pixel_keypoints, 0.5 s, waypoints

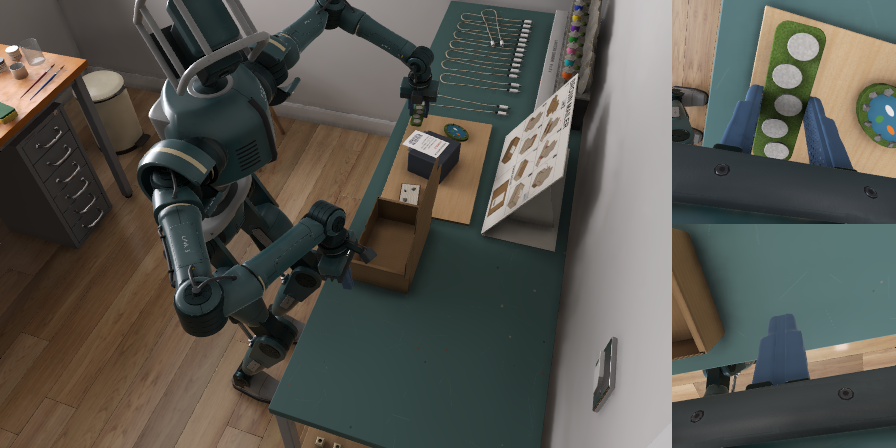R 26 132 1304, 22 69 69, -34 72 -61, 0. L 260 -351 1827, 9 55 83, 96 18 -22, 35. Base. Camera 1220, -5 -66 -75

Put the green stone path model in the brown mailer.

R499534500512579502509594498 L582278480589324482575320481 B500500500
